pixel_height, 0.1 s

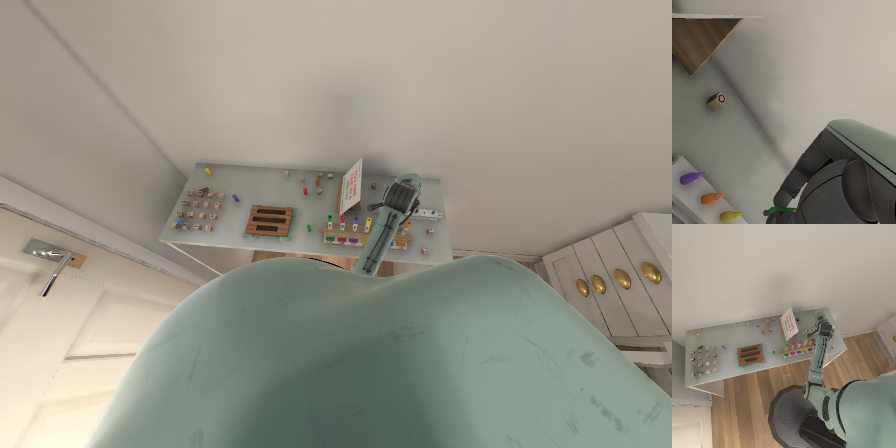R 265 687 464, 43 90 3, 14 -10 99, 0, tips 19 45 149, 21 70 150, 8 53 81, -14 50 72. Base. Head -33 62. Camera 775, 0 88 47, 100 0 0

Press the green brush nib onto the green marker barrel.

R399192131499502500501t500505499i501494498m500500499r500501499 B500500500
